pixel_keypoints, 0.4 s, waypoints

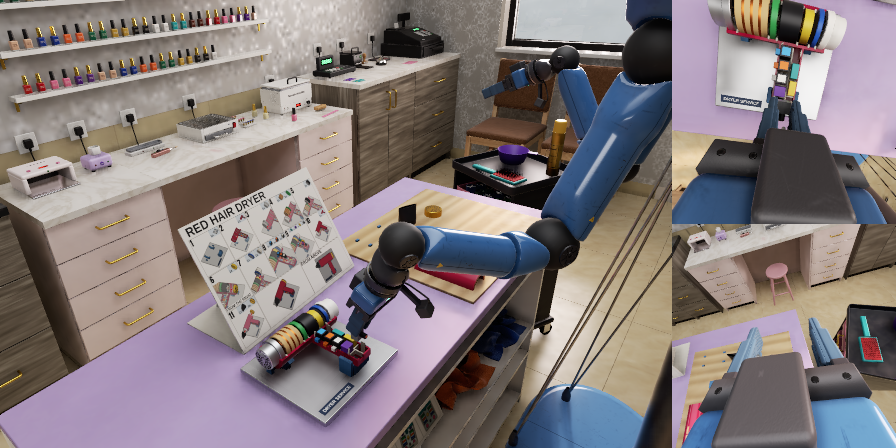R 480 -407 1502, -61 16 78, 70 -35 62, 68. L 43 191 940, -28 70 65, 63 -37 68, 19. Base. Camera 730, -4 -89 -46

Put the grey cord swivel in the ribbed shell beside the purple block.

R691277499648304499662296499 L542597507524650500518658514 B500500500
